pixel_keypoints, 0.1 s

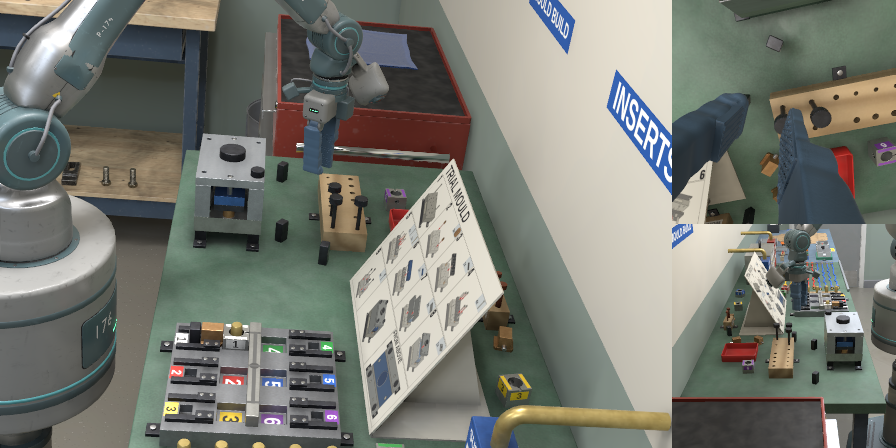R -25 -118 1850, -9 86 51, 42 -43 80, 31. Base. Camera 967, 11 -87 -48

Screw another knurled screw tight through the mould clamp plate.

R505322505498419504500402506 B500500500
